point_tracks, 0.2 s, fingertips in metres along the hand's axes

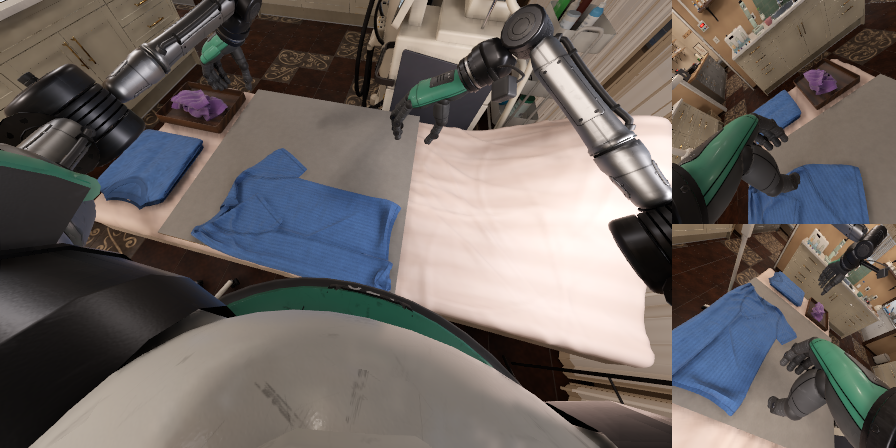R 176 -200 507, 1 47 88, -95 -26 15, 51, tips 15 14 124, 21 80 125, 4 79 126, -13 81 122, -27 82 109. L -264 -375 594, 2 39 92, 95 27 -13, 51, tips 15 -14 124, 21 -80 125, 4 -80 125, -12 -81 122, -28 -82 109. Base. Head 15 62. Camera 1462, 0 -46 -89
0: (432.8, 80.0, 0.401)
1: (428.6, 137.9, 0.502)
2: (397.2, 131.6, 0.512)
3 thumb: (0.015, 0.014, 0.124)
4 index: (0.021, 0.080, 0.125)
5 middle: (0.004, 0.079, 0.126)
6 ring: (-0.013, 0.081, 0.122)
7 little: (-0.027, 0.082, 0.109)
10: (211.5, 27.8, 0.484)
11: (247.5, 84.1, 0.590)
12: (223.6, 79.1, 0.599)
13 thumb: (0.015, -0.014, 0.124)
14 index: (0.021, -0.080, 0.125)
15 middle: (0.004, -0.080, 0.125)
16 ring: (-0.012, -0.081, 0.122)
17 little: (-0.028, -0.082, 0.109)
base: (0.000, 0.000, 0.000)
head: (0.263, 1.083)

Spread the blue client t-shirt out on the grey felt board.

0: (429.6, 88.4, 0.415)
1: (426.0, 143.2, 0.516)
2: (395.6, 137.0, 0.526)
10: (215.0, 36.2, 0.498)
11: (249.5, 89.8, 0.603)
12: (226.1, 84.9, 0.613)
14 index: (0.021, -0.079, 0.125)
15 middle: (0.004, -0.081, 0.125)
head: (0.262, 1.082)
